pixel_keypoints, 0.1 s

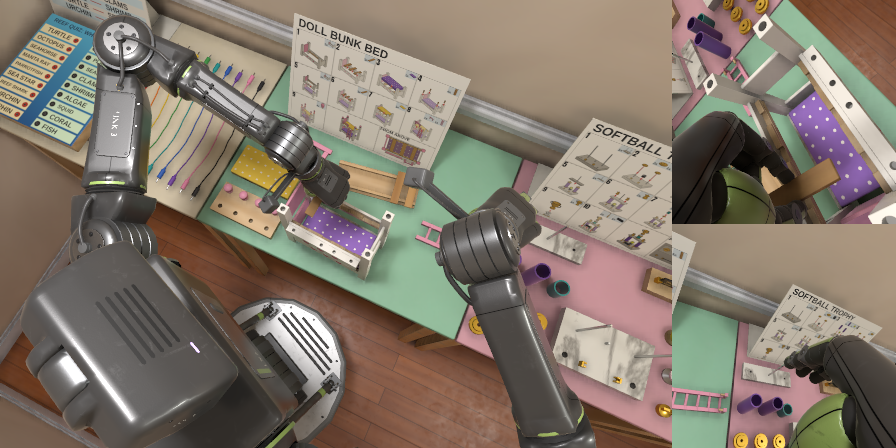R 215 8 650, 1 31 95, 75 -63 20, 96, tips 15 -12 123, 21 106 124, 4 106 125, -13 107 122, -28 104 102. L -34 -58 925, -20 5 98, -86 -48 -15, 7, tips 15 -31 124, 16 -61 126, 6 -45 63, -10 -43 56, -22 -41 51. Base. Camera 1829, -1 -31 -95

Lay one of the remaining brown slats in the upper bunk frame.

R671463501 L487462510472466509480473508t501489497i501511496m500500500r500500500l501501501 B500500500
